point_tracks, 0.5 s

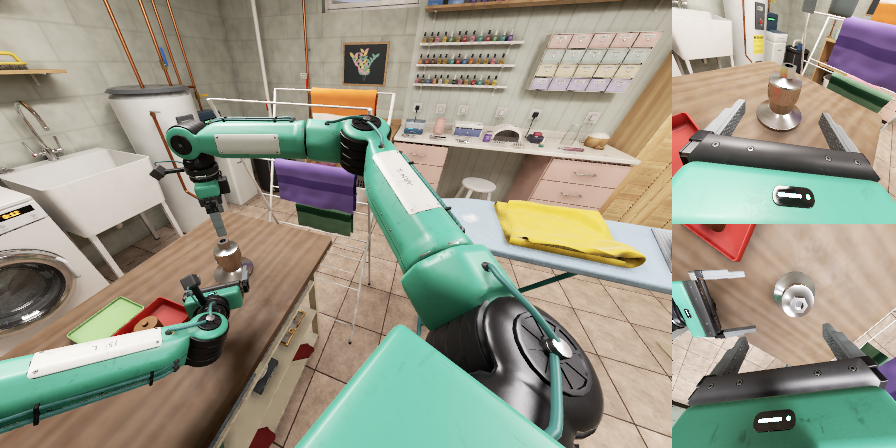R -313 -13 605, 0 81 58, -43 -53 74, 110. L -308 139 605, -30 -37 88, 95 -18 25, 110. Base. Camera 576, 0 -81 -58
0: (204.5, 176.8, 0.536)
1: (220.5, 231.6, 0.558)
2: (218.3, 206.9, 0.653)
10: (213.1, 305.2, 0.500)
11: (246.2, 269.0, 0.622)
12: (194.3, 280.4, 0.589)
base: (0.000, 0.000, 0.000)

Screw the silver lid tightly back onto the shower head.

0: (204.5, 175.6, 0.532)
1: (221.3, 230.6, 0.555)
2: (217.8, 206.2, 0.649)
10: (212.7, 305.0, 0.496)
11: (246.0, 268.6, 0.618)
12: (193.8, 280.0, 0.585)
